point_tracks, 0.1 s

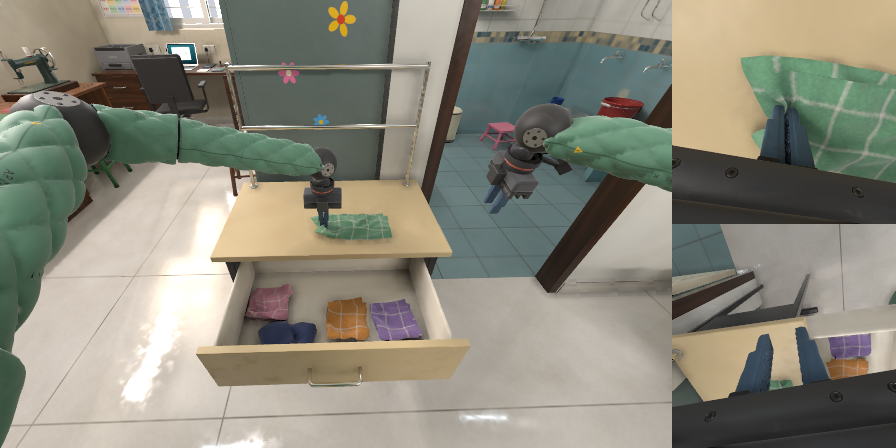R 390 -50 679, 0 63 78, 3 78 -63, 25. L -39 -3 872, 0 77 63, 100 0 -1, 2. Base. Head 0 39. Camera 1366, 0 -77 -64
0: (516.3, 164.6, 0.586)
1: (487.8, 196.4, 0.694)
2: (494.8, 209.6, 0.665)
10: (321.6, 190.2, 0.796)
11: (326.4, 222.1, 0.872)
12: (319.5, 222.1, 0.872)
base: (0.000, 0.000, 0.000)
head: (0.002, 0.680)

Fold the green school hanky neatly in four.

0: (516.3, 164.5, 0.586)
1: (487.8, 196.4, 0.693)
2: (494.8, 209.6, 0.665)
10: (322.3, 191.4, 0.798)
11: (327.4, 223.1, 0.874)
12: (319.9, 223.1, 0.874)
